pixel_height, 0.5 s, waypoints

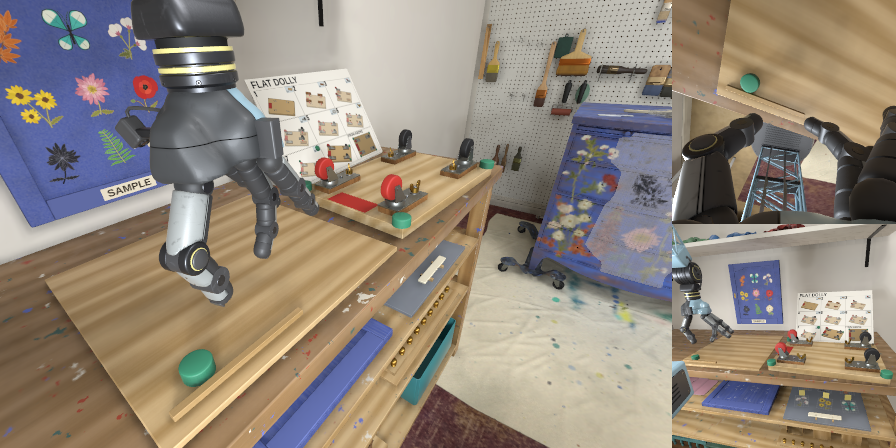R -111 198 283, 0 100 0, 33 -1 94, 57, tips 0 -41 176, 30 124 157, 0 38 178, -30 123 159. Base. Camera 321, -2 48 88, 100 4 0

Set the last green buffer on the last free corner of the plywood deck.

R185339063500538501499t500500500i500500500m500500500r500502498 B500500500
